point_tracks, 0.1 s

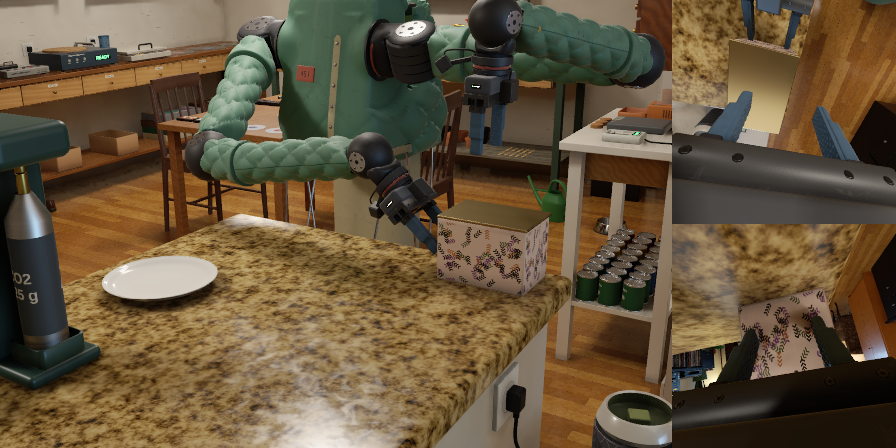R 195 29 1412, 63 75 -19, 57 -28 78, 61. L 262 -141 1354, 0 94 34, 57 -27 77, 70. Camera 533, -3 -95 -32
0: (399.5, 189.7, 1.435)
1: (431.6, 245.4, 1.380)
2: (452.1, 232.4, 1.443)
10: (490.1, 73.0, 1.313)
11: (495.9, 137.4, 1.388)
12: (474.0, 147.3, 1.319)

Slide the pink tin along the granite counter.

0: (397.5, 188.4, 1.436)
1: (429.5, 243.9, 1.382)
2: (450.1, 231.0, 1.445)
10: (490.8, 72.8, 1.315)
11: (496.6, 137.1, 1.390)
12: (474.7, 147.1, 1.321)
